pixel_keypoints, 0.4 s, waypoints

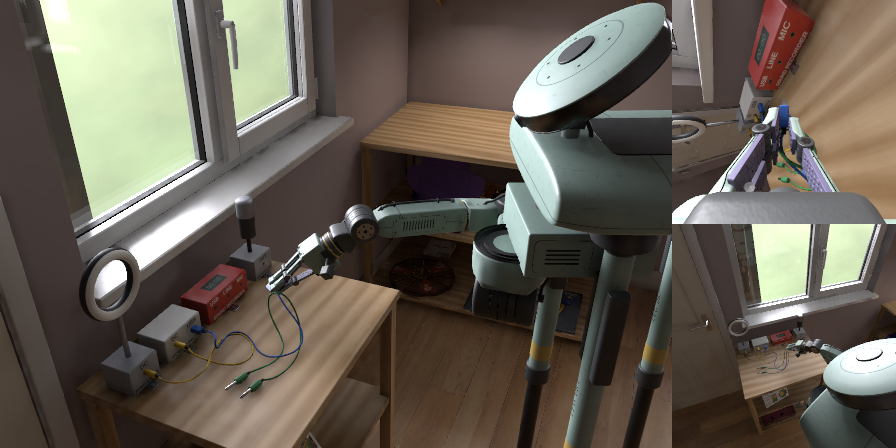R -134 144 1454, -79 59 18, 58 60 56, 11. Base. Camera 1664, -3 -88 -47

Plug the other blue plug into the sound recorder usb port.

R459558541418597504421607500 B500500500
